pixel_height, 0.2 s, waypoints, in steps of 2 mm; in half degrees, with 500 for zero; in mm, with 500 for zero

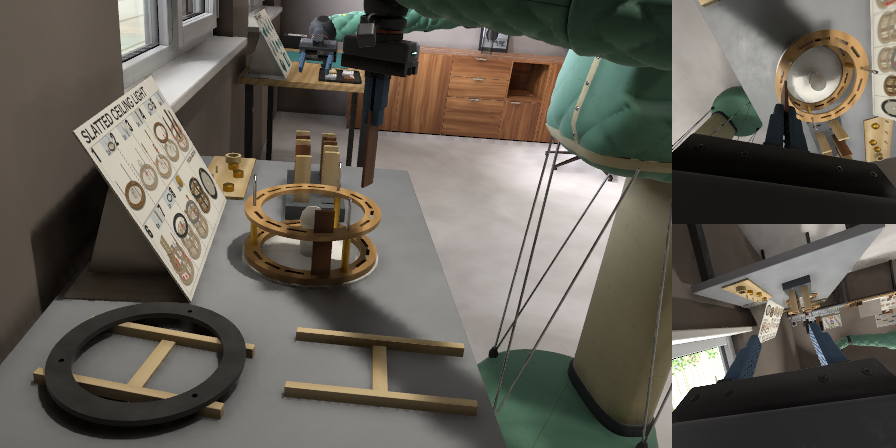R -42 285 1740, -8 42 -90, 100 -1 -10, 66. L 77 220 924, 0 100 0, -84 0 54, 4. Camera 1259, 3 41 91, 100 -8 0

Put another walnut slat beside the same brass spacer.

R313068486500500500500 L371148494500499500496
